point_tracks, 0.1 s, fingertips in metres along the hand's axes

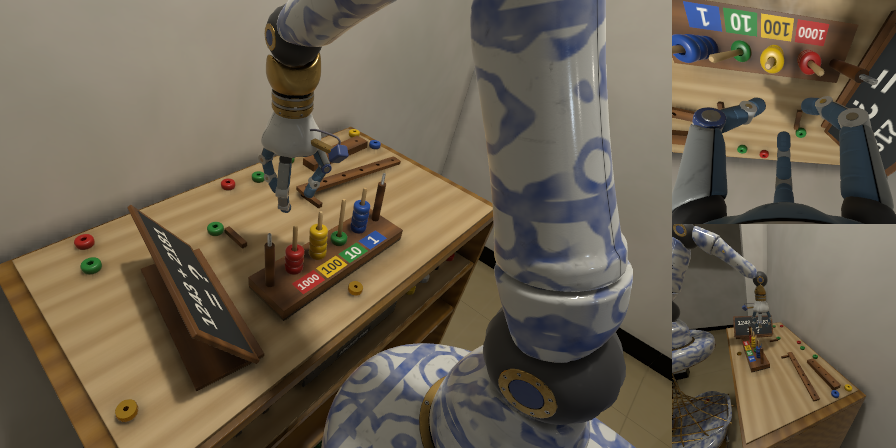R -77 -52 691, -9 76 64, -92 18 -34, 47, tips 0 -32 147, 27 15 147, -27 15 146. Base. Camera 570, 10 -76 -64
0: (291.0, 127.0, 0.614)
1: (308.1, 189.1, 0.703)
2: (269.6, 195.1, 0.680)
3 thumb: (0.000, -0.032, 0.147)
4 index: (0.027, 0.015, 0.147)
5 middle: (-0.027, 0.015, 0.146)
base: (0.000, 0.000, 0.000)

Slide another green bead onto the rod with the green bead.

0: (259.6, 134.3, 0.641)
1: (280.3, 191.8, 0.733)
2: (241.4, 200.5, 0.704)
3 thumb: (0.000, -0.034, 0.147)
4 index: (0.029, 0.017, 0.147)
5 middle: (-0.029, 0.017, 0.146)
